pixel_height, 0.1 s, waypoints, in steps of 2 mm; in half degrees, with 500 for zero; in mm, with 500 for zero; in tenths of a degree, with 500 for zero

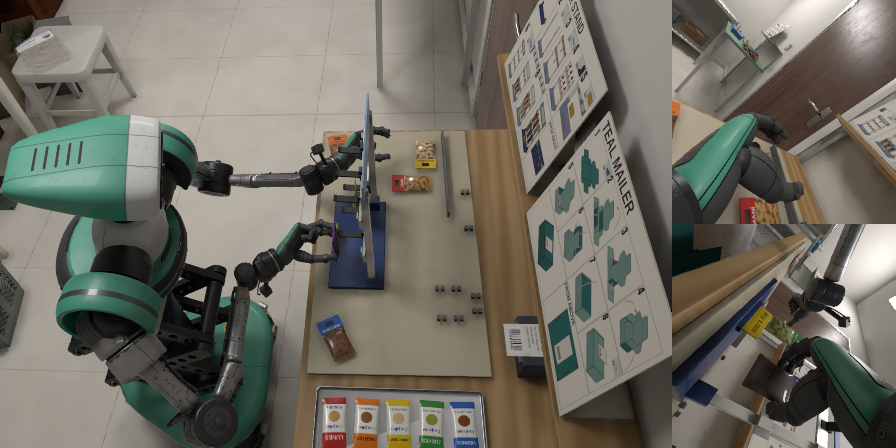R -94 1154 753, 100 0 -6, 6 0 100, 51, tips 15 11 124, 24 78 126, 6 78 126, -10 42 56, -22 41 51. L 47 1139 1053, 100 0 -4, -4 2 -100, 65, tips 15 -6 124, 24 -86 125, 6 -87 125, -10 -41 66, -21 -39 59. Base. Camera 2079, -6 82 57, 100 7 0

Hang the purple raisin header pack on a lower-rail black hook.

R336241462500500500486t501512499i499494499m500493499r500500500l501499501 L384144470500500500499t500499500i500500500m500500501r500500499l500500500 B500500500
